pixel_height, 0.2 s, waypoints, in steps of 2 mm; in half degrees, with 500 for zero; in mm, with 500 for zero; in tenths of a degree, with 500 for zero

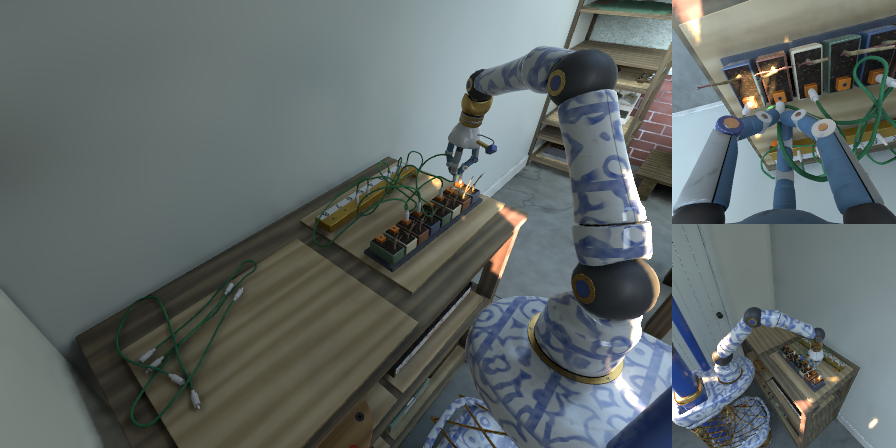R 335 558 934, -9 100 5, -100 -9 -2, 1, tips 0 -14 146, 6 1 146, -3 4 147. Base. Camera 1537, -2 63 78, 100 3 0

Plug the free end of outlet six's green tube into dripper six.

R457168494511500500499t500507497i489496494m509493494 B500501500
